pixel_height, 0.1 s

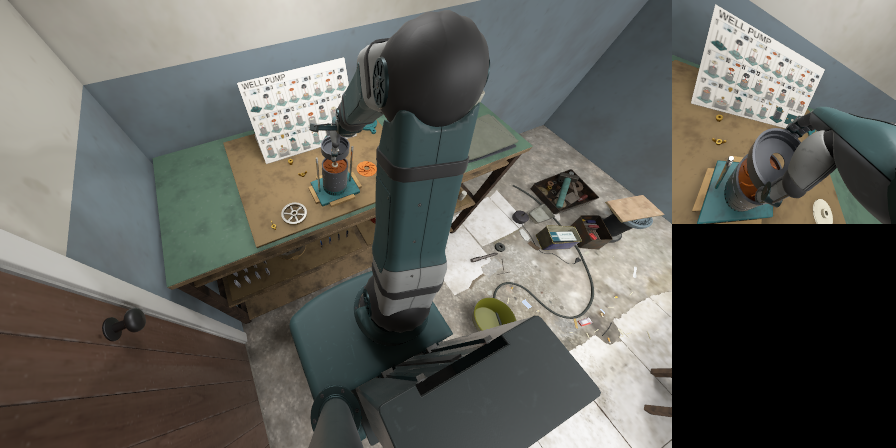R -5 569 619, -17 99 1, 5 0 100, 85, tips 14 -2 124, 21 98 125, 4 99 125. Base. Head -24 60. Camera 797, 0 86 50, 100 0 0

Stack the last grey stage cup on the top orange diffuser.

R333150209500500500485t500512501i500493501m500496500 B500500500
